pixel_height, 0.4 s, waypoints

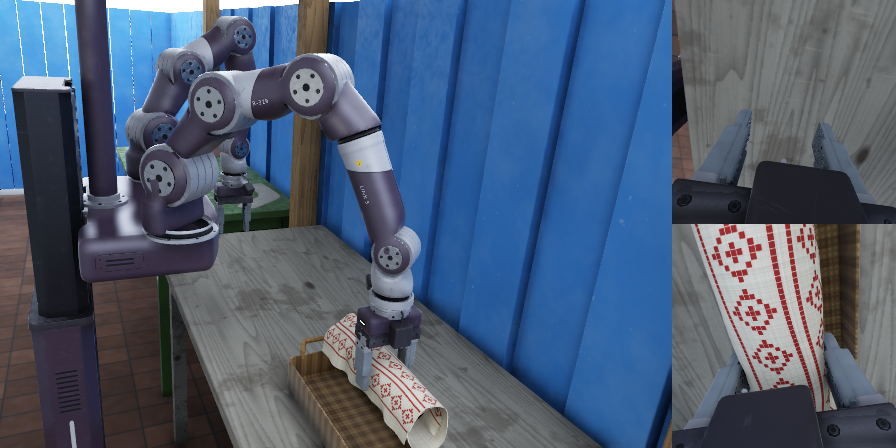R 115 521 768, 1 100 0, -90 1 -43, 68. L -248 506 1402, 0 100 0, 91 0 41, 60. Base. Camera 653, 2 32 95, 100 -7 0

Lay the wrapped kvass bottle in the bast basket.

R381375129500500500490 L232226146500500500500
